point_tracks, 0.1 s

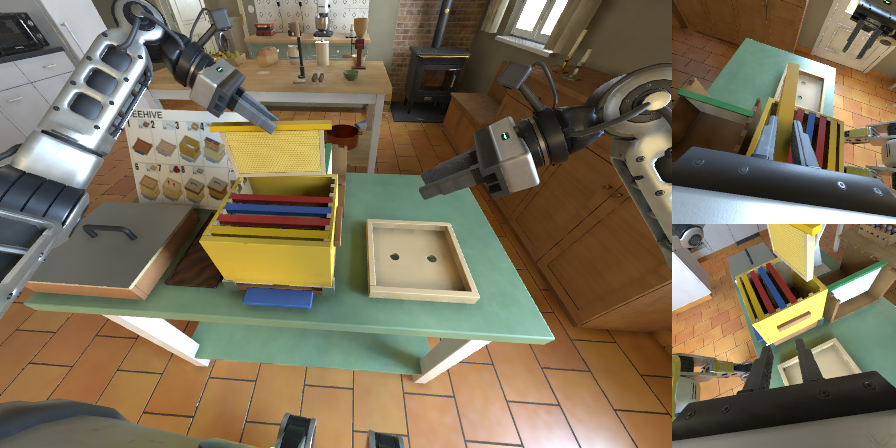R 150 -65 359, -72 27 63, 32 -68 66, 32. L -129 -197 438, 75 43 50, 5 72 -69, 20. Base. Head 9 46. Camera 513, 0 -69 -72
0: (522.7, 145.9, 0.283)
1: (427.8, 192.1, 0.342)
2: (429.4, 173.9, 0.376)
10: (205.1, 75.5, 0.378)
11: (267.3, 126.3, 0.424)
12: (270.6, 118.0, 0.452)
base: (0.000, 0.000, 0.000)
head: (0.156, 0.802)

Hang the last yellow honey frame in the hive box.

0: (522.8, 145.9, 0.283)
1: (427.9, 192.2, 0.341)
2: (429.4, 173.9, 0.376)
10: (207.9, 82.2, 0.382)
11: (268.8, 131.4, 0.429)
12: (271.3, 126.9, 0.443)
head: (0.153, 0.802)
